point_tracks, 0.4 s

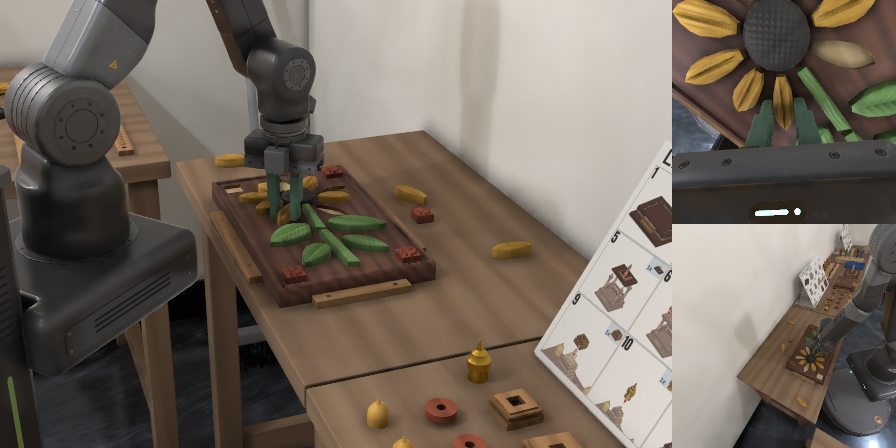R -78 -21 1509, -1 90 44, 96 12 -24, 21. Camera 679, 0 -90 -44
0: (283.0, 135.4, 1.457)
1: (271.5, 207.4, 1.514)
2: (297.2, 210.6, 1.504)

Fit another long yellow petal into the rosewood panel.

0: (283.0, 134.5, 1.456)
1: (267.1, 206.0, 1.515)
2: (301.8, 210.4, 1.502)
